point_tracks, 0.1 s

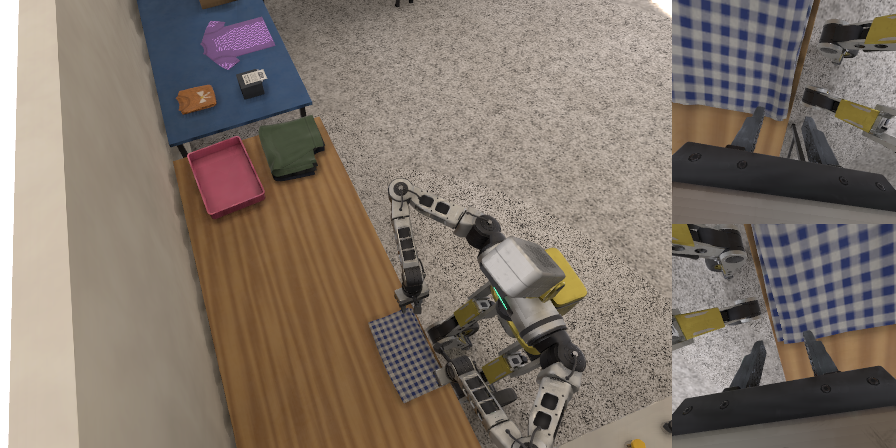R 272 300 1625, 11 62 78, -94 33 -13, 50. L 367 503 1490, 1 41 91, 94 -32 14, 50. Base. Camera 2393, -5 -52 -85
0: (410.9, 289.2, 1.532)
1: (418.8, 302.5, 1.630)
2: (401.2, 309.3, 1.621)
10: (453.8, 370.5, 1.381)
11: (454.8, 370.6, 1.495)
12: (435.9, 378.3, 1.486)
base: (0.000, 0.000, 0.000)

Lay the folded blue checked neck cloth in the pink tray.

0: (411.1, 290.9, 1.543)
1: (419.0, 303.8, 1.642)
2: (401.5, 310.6, 1.633)
10: (452.4, 371.0, 1.395)
11: (453.7, 371.2, 1.509)
12: (435.0, 379.1, 1.499)
